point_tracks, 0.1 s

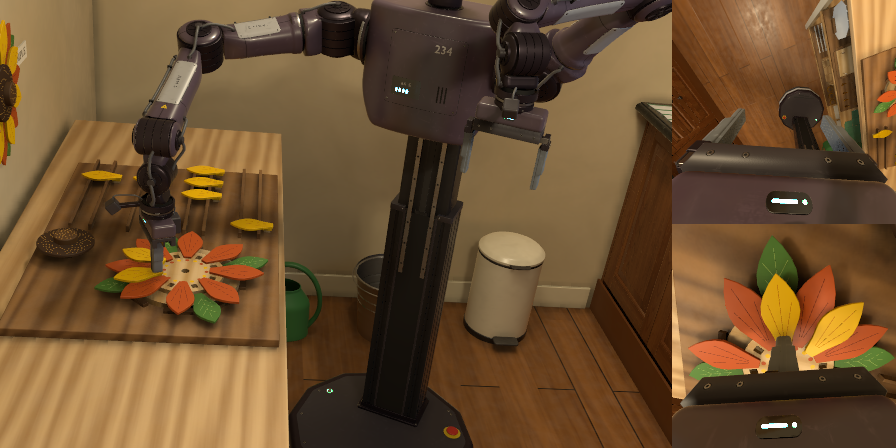R -369 85 1729, -10 88 46, -42 -46 78, 0. L 278 -87 1430, -10 88 46, -92 -26 29, 110. Base. Camera 980, 10 -88 -46
0: (156.1, 212.8, 1.673)
1: (157.0, 266.9, 1.721)
2: (154.5, 262.0, 1.737)
10: (512.4, 105.3, 1.374)
11: (461.6, 163.0, 1.448)
12: (536.4, 181.2, 1.411)
base: (0.000, 0.000, 0.000)

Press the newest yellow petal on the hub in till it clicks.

0: (161.3, 201.4, 1.675)
1: (164.4, 260.6, 1.707)
2: (157.4, 246.3, 1.754)
10: (510.0, 105.8, 1.371)
11: (459.3, 163.6, 1.446)
12: (534.3, 181.7, 1.408)
base: (0.000, 0.000, 0.001)
